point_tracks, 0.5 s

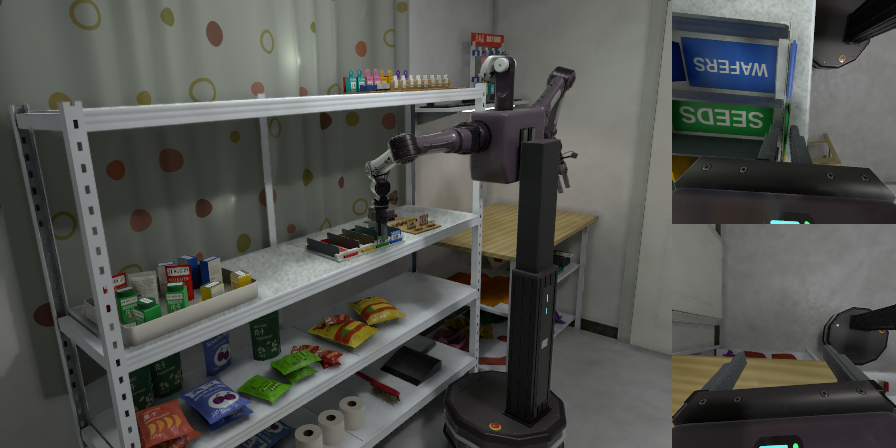R 1113 -175 2441, 30 95 9, -61 27 -74, 110. L 187 52 2050, 5 97 26, 64 17 -75, 16. Base. Camera 633, -5 -97 -26
0: (556.6, 163.5, 2.430)
1: (566.6, 184.3, 2.489)
2: (559.3, 190.0, 2.392)
10: (380.0, 207.2, 2.019)
11: (383.8, 236.5, 2.036)
12: (377.6, 234.9, 2.063)
base: (0.000, 0.000, 0.000)

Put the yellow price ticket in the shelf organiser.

0: (556.8, 163.5, 2.429)
1: (566.8, 184.3, 2.488)
2: (559.5, 190.0, 2.392)
10: (380.4, 194.6, 2.050)
11: (384.0, 223.5, 2.070)
12: (378.0, 221.9, 2.097)
